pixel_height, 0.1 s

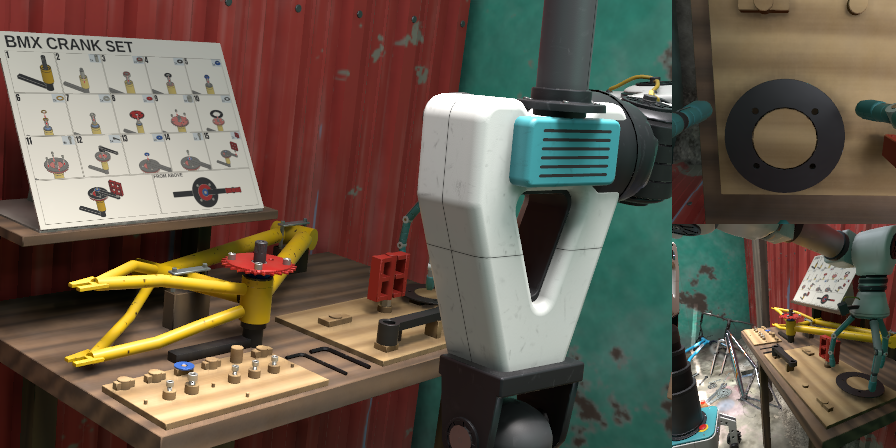R 233 470 1792, 0 100 0, -95 0 -30, 136, tips 0 -74 200, 65 37 200, -65 37 200. Base. Camera 531, 2 22 98, 99 -11 0

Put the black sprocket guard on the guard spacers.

R432282042500500500501t500500500i500500500m500500500 B500500500
